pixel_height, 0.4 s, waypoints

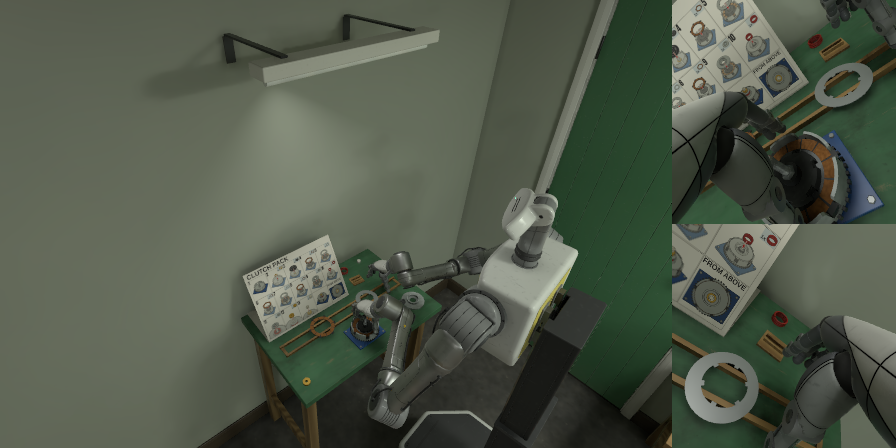R 176 1282 1251, 1 100 2, -57 -2 82, 104, tips 9 -10 133, 25 112 135, 6 112 135, -11 113 131. L 113 1304 1058, -3 100 3, 65 4 -76, 104, tips 9 10 133, 25 -111 135, 7 -113 136, -11 -44 71. Camera 1377, -1 61 80, 100 1 0

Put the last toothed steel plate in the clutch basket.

R372286078500500500499t500500500i500500500m500499500r500499500 L361310132499503501499t500500500i500499500m500501500r500500501
